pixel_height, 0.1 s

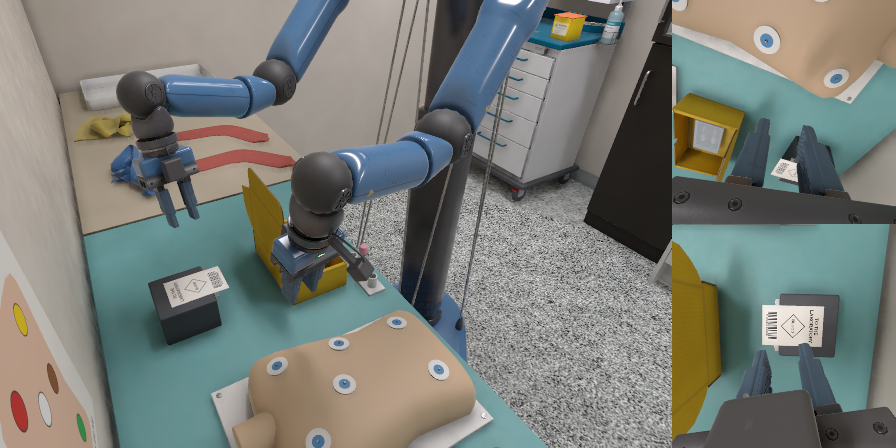R -284 473 681, 17 97 -20, -75 0 -66, 30. L -55 491 512, -17 97 19, -75 0 -66, 30. Base. Camera 706, 0 58 81, 100 0 0

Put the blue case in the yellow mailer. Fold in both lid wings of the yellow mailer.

R182216232500500500500 L299287214500500500500 B448512446
